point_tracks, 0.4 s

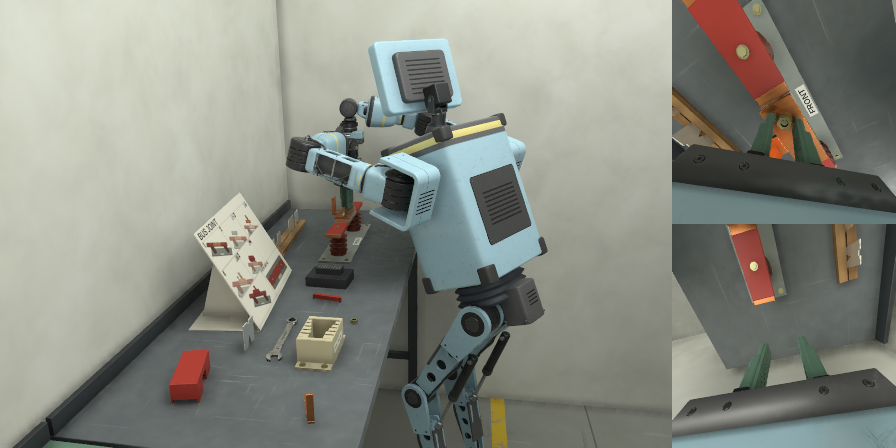R 53 -244 2412, 2 96 29, -98 -4 21, 38. L 40 -71 2231, 4 95 30, 55 23 -80, 26. Base. Camera 724, -4 -96 -29
0: (348.1, 129.9, 2.377)
1: (355.9, 160.8, 2.406)
2: (341.3, 160.5, 2.419)
10: (345.0, 170.9, 2.195)
11: (349.6, 204.7, 2.213)
12: (342.5, 202.1, 2.249)
base: (0.000, 0.000, 0.000)

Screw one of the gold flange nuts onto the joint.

0: (348.0, 129.8, 2.377)
1: (355.9, 160.7, 2.406)
2: (341.3, 160.4, 2.418)
10: (344.9, 170.9, 2.195)
11: (352.4, 203.3, 2.230)
12: (339.8, 203.6, 2.232)
